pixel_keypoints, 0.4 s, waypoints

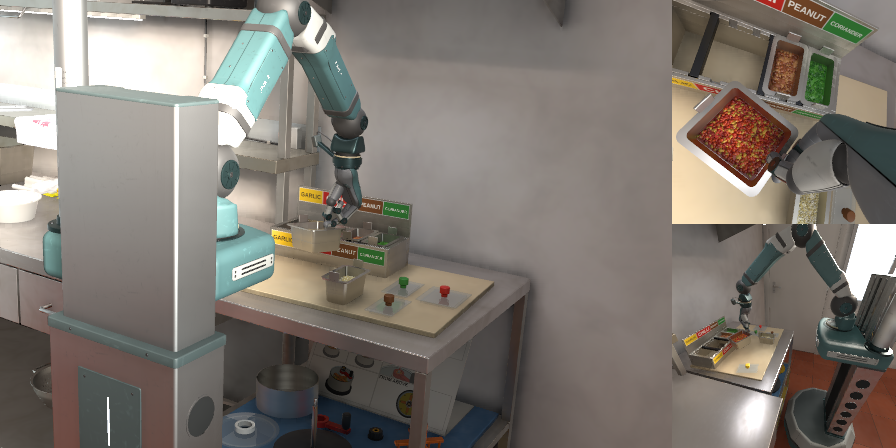R -20 2 1793, -56 82 -12, 65 52 56, 0, tips 33 59 115, 18 47 119, 5 40 64. Base. Camera 1395, 5 -97 -25

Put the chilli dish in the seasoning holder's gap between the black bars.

R515420494477475513484484509t487506497i501493496m500500500 B500500500
